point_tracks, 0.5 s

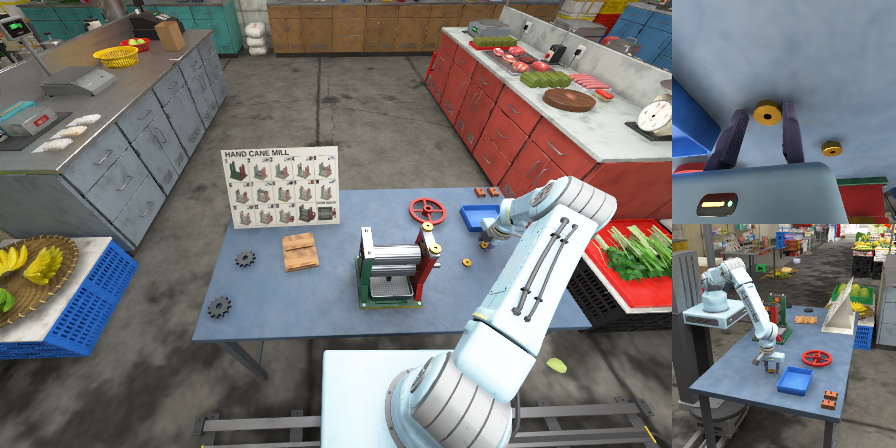R 555 90 929, 1 65 76, 5 76 -65, 42. Base. Head 0 49. Camera 780, 0 -65 -76
0: (502.2, 226.5, 0.838)
1: (482.4, 240.7, 0.949)
2: (489.8, 254.5, 0.909)
base: (0.000, 0.000, 0.000)
head: (-0.002, 0.860)

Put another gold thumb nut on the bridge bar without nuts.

0: (502.2, 226.6, 0.838)
1: (483.7, 243.2, 0.942)
2: (488.4, 251.9, 0.916)
